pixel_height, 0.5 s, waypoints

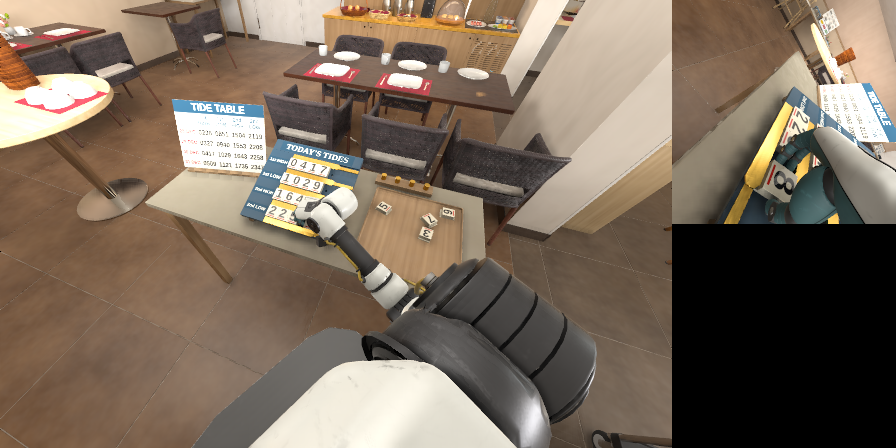R -75 610 491, 5 94 34, -95 -6 31, 41, tips 14 18 124, 25 75 125, 6 74 125, -10 42 56, -22 41 51. Base. Head -40 50. Camera 674, 1 78 62, 100 -2 0

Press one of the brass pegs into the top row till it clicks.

R306220074508493522509t500496500i500504500m500506500r500498506l501498507 B499500500 E501500
